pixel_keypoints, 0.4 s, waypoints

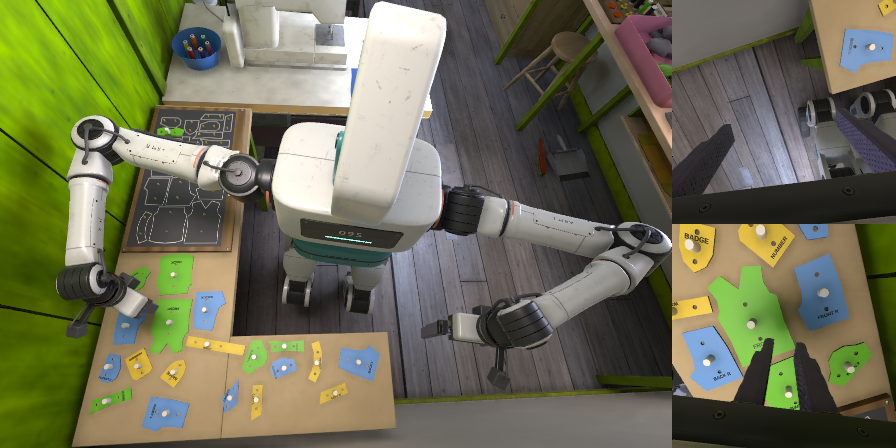R -488 210 826, -9 40 91, -89 -45 11, 26. L 275 261 742, -9 40 91, -99 -14 -3, 128. Base. Camera 958, 9 -40 -91

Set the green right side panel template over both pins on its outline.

R247709422283721427275696438 L642659500 B500500500
